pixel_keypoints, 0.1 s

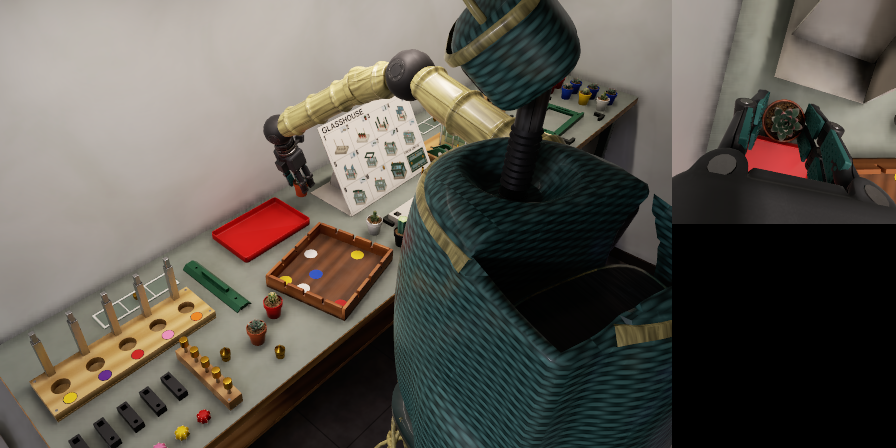R -112 -136 1851, 23 59 77, 72 43 -55, 48. Base. Camera 1134, 0 -79 -62

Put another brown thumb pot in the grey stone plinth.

R453395498458428497470438500 B500500500
